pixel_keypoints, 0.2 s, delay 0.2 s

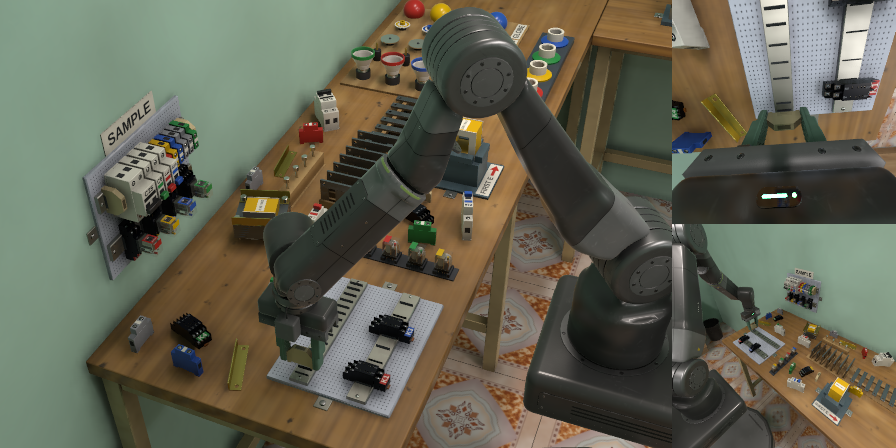R -53 205 1348, 3 78 62, 91 23 -34, 45. Base. Camera 1058, -3 -78 -63

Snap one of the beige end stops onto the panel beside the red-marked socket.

R460610501449686500481702503 B500500500
